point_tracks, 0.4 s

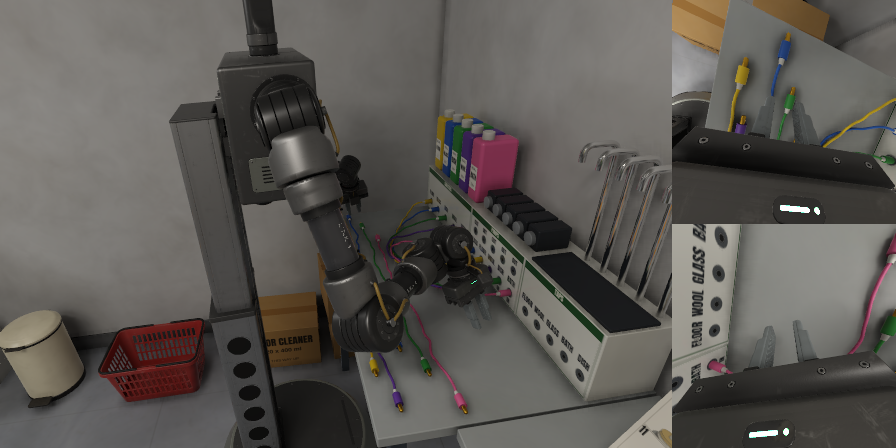R 341 224 954, 41 89 23, -79 46 -40, 26. L 66 -52 1510, 13 62 78, 95 -30 8, 26. Base. Camera 745, -6 -88 -46
0: (462.9, 274.4, 0.927)
1: (486.3, 312.7, 0.963)
2: (473.5, 323.6, 0.945)
10: (349.5, 186.8, 1.417)
11: (358.7, 207.1, 1.512)
12: (347.0, 210.8, 1.508)
base: (0.000, 0.000, 0.000)

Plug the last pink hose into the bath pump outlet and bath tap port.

0: (464.4, 280.5, 0.922)
1: (487.9, 321.6, 0.950)
2: (472.7, 331.0, 0.937)
10: (348.7, 190.3, 1.414)
11: (354.5, 209.9, 1.515)
12: (343.7, 214.7, 1.502)
